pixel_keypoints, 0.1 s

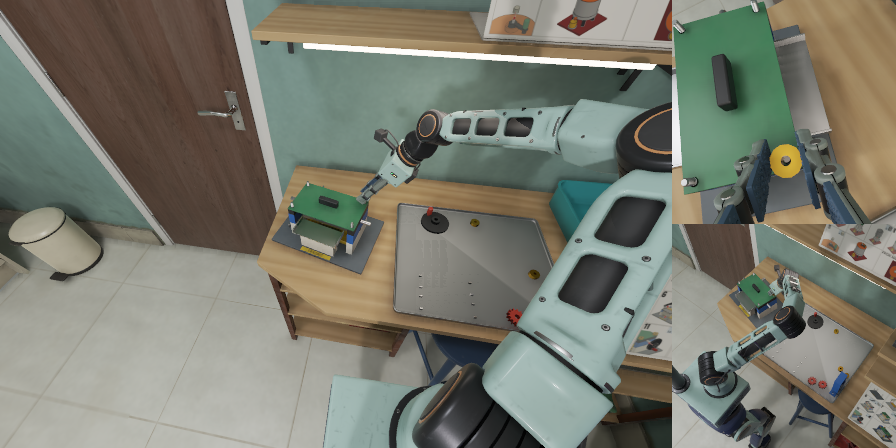R 85 -88 813, -46 40 79, 39 -71 59, 25. Base. Camera 738, 0 -64 -77

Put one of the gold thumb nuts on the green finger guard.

R553423510526463512530451506 B500500500
